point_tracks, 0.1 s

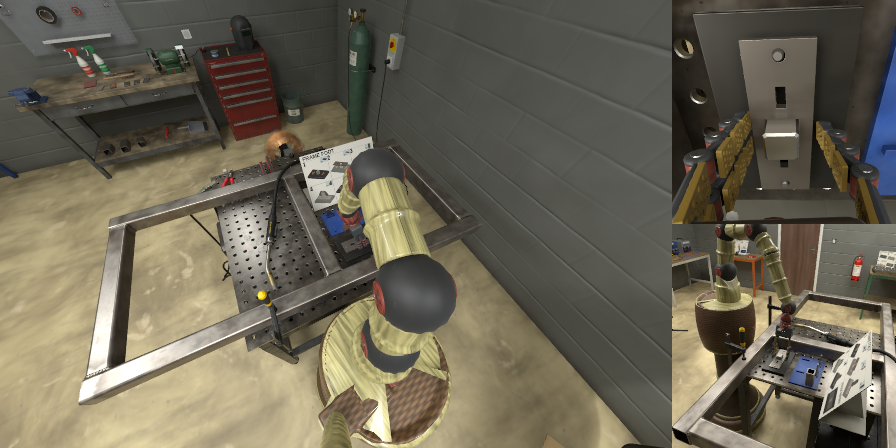R 110 76 1089, 24 50 83, -44 -71 55, 63. Base. Camera 976, 0 -59 -81
0: (353.2, 226.5, 0.989)
1: (361.9, 245.1, 1.066)
2: (353.5, 232.3, 1.111)
base: (0.000, 0.000, 0.000)

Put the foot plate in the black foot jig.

0: (353.3, 226.7, 0.989)
1: (362.3, 245.9, 1.064)
2: (353.2, 232.0, 1.114)
